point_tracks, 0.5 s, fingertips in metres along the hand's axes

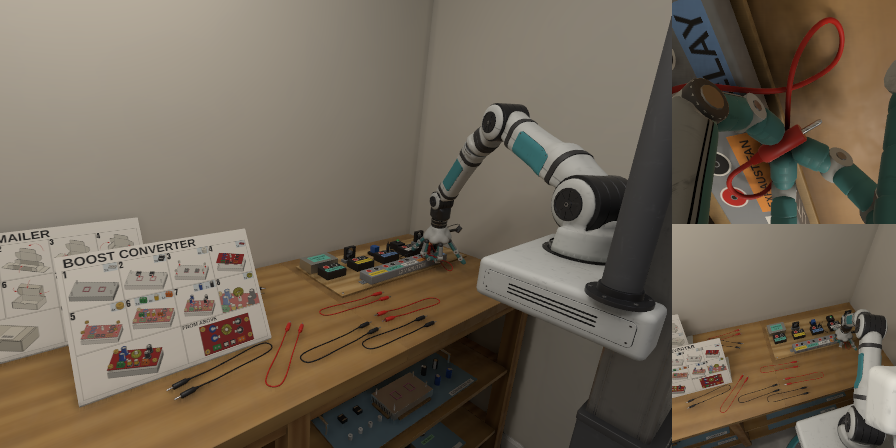R 393 142 1460, 0 91 41, -56 34 -76, 11, tips 0 -14 133, 104 -33 137, 8 11 133, -8 10 132, -103 -34 138. Base. Camera 570, 4 -96 -28
0: (436.9, 231.4, 1.412)
1: (435.0, 257.1, 1.472)
2: (432.2, 260.3, 1.449)
3 thumb: (0.000, -0.014, 0.133)
4 index: (0.104, -0.033, 0.137)
5 middle: (0.008, 0.011, 0.133)
6 ring: (-0.008, 0.010, 0.132)
7 little: (-0.103, -0.034, 0.138)
base: (0.000, 0.000, 0.000)

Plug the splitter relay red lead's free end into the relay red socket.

0: (436.9, 236.3, 1.412)
1: (434.9, 261.9, 1.471)
2: (432.4, 264.8, 1.450)
3 thumb: (0.000, -0.012, 0.131)
4 index: (0.107, -0.034, 0.135)
5 middle: (0.007, 0.010, 0.132)
6 ring: (-0.008, 0.009, 0.132)
7 little: (-0.102, -0.033, 0.138)
